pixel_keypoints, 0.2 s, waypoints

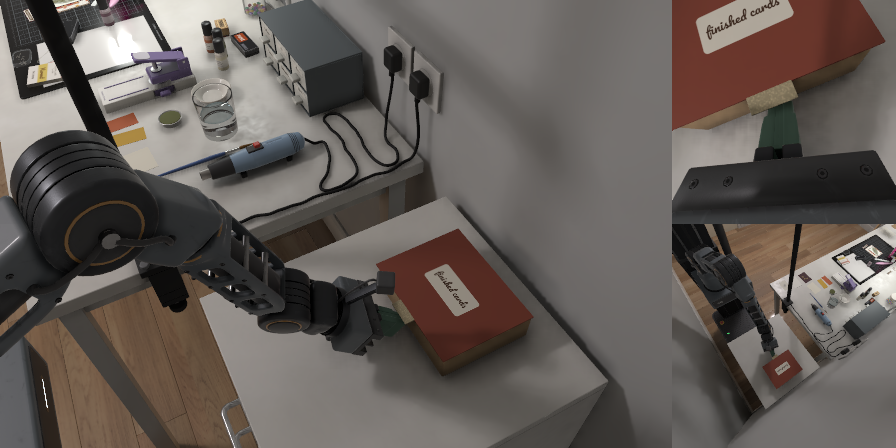R 83 149 889, 81 25 53, 21 72 -66, 0. Camera 1543, -6 -66 -75

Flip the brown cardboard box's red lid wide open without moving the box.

R489621492554634493557651493
